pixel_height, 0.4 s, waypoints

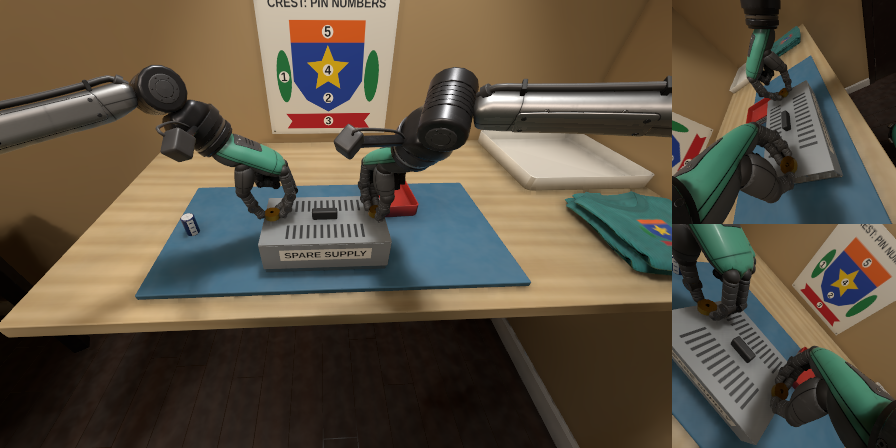R 72 293 388, 2 100 0, -32 1 95, 18, tips 17 30 124, 24 62 125, 6 64 124, -10 41 57, -21 41 52. L -110 294 382, 0 100 0, -94 0 -35, 18, tips 14 -32 123, 24 -67 125, 6 -63 125, -10 -41 58, -22 -41 53. Base. Head -3 33. Camera 395, 0 65 76, 100 -1 0

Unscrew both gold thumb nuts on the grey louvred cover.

R376207101499413501485t499517495i499493498m500494498r500502499l500500500 L270211100500414499485t503486496i499507498m500506498r500500499l500500499 B500500500
